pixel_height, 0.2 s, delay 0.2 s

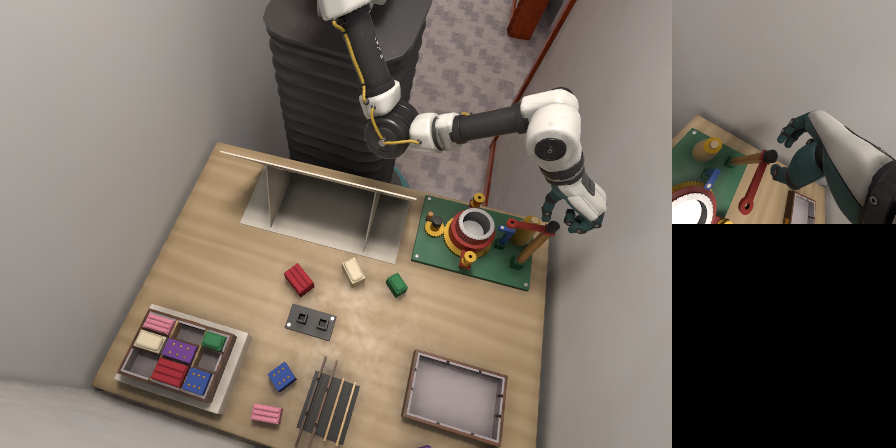R 434 698 348, -4 99 -15, 93 -2 -36, 34, tips 15 22 124, 23 71 125, 6 71 125, -10 40 66, -21 39 60. Base. Camera 953, 0 90 44, 100 1 0

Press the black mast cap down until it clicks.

R559220255517519494501t500499500i500500500m500501500r500500500l500500500 B500500500
